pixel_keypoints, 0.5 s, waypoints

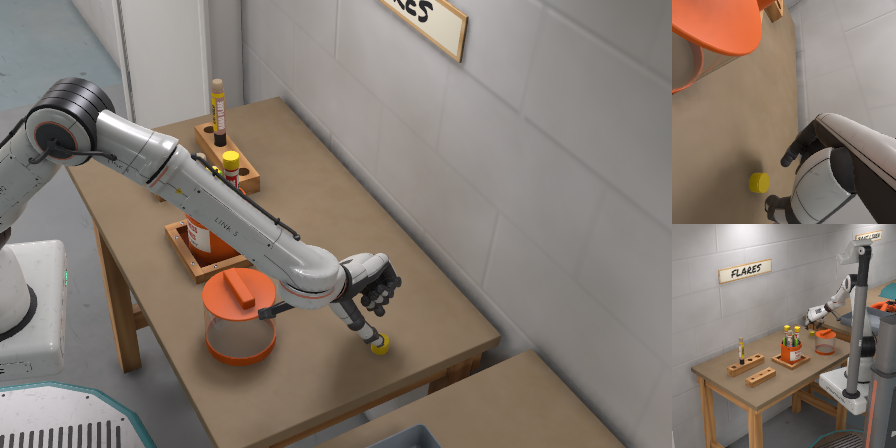R 74 180 1534, 49 69 53, 8 -64 76, 31, tips 21 30 176, 21 103 178, 9 61 105, -14 57 94, -30 55 84. Camera 1192, 5 -76 -65

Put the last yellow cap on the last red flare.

R510583501540665499542632502t500500500i500500500m500500500r500500500l500500500
